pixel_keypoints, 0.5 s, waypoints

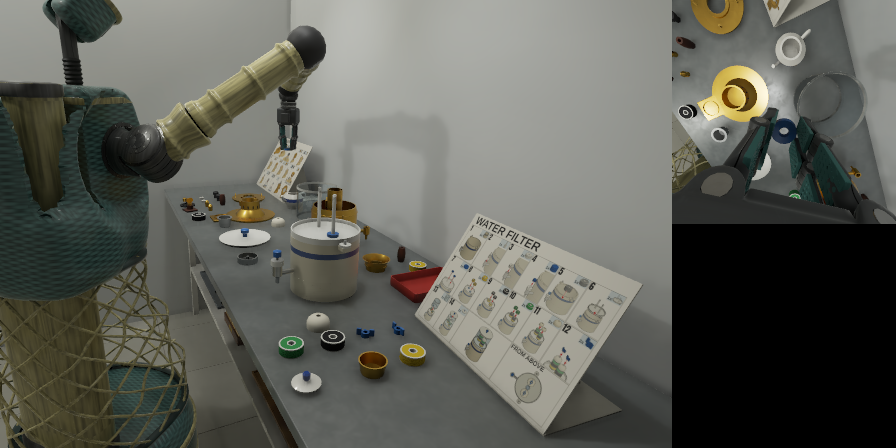R -195 -323 1788, -4 95 32, 98 10 -19, 27. Base. Camera 557, 4 -95 -31

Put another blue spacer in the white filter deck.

R436330436433378436438379438 B500500500
